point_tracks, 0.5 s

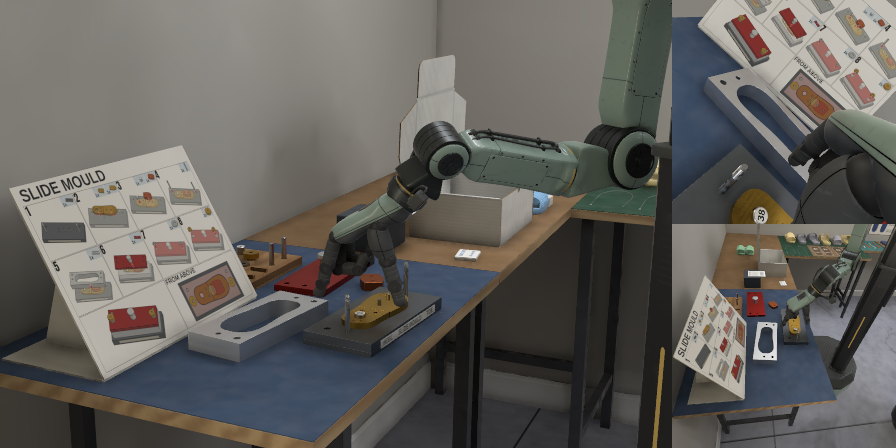R 37 107 1542, 0 97 24, -95 -7 31, 79, tips 21 -10 148, 20 123 149, 8 52 89, -13 48 79. Base. Camera 545, 0 -97 -24
0: (358.3, 217.2, 1.512)
1: (388.3, 293.9, 1.526)
2: (328.7, 287.9, 1.557)
3: (0.021, -0.010, 0.148)
4: (0.020, 0.123, 0.149)
5: (0.008, 0.052, 0.089)
6: (-0.013, 0.048, 0.079)
base: (0.000, 0.000, 0.000)

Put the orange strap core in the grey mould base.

0: (356.6, 207.0, 1.544)
1: (374.0, 284.3, 1.559)
2: (323.0, 274.7, 1.581)
3: (0.020, -0.001, 0.149)
4: (0.020, 0.112, 0.150)
5: (0.007, 0.052, 0.089)
